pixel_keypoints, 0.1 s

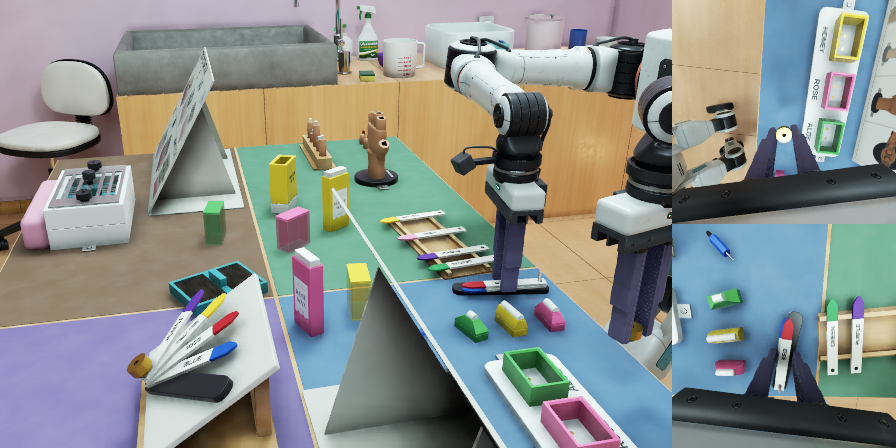R 263 83 1053, 1 92 40, -8 -40 91, 29. L 346 120 795, 1 92 40, -89 18 -41, 25. Base. Camera 1342, -1 -92 -40

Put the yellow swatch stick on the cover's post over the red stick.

R674472500672592497661566503 L810513500786654506798648494 B500500500
